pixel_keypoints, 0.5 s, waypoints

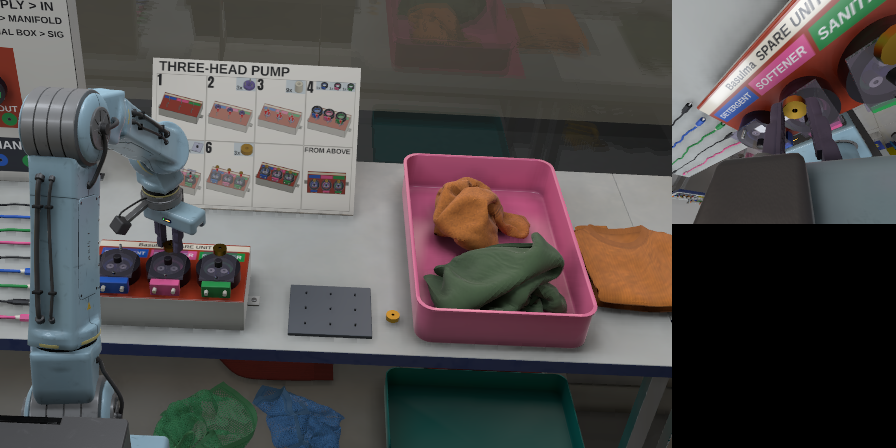R -304 29 1667, -5 79 61, 89 32 -34, 22. Camera 1177, 5 -79 -61

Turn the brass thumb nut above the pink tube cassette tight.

R332437504336514505335525503
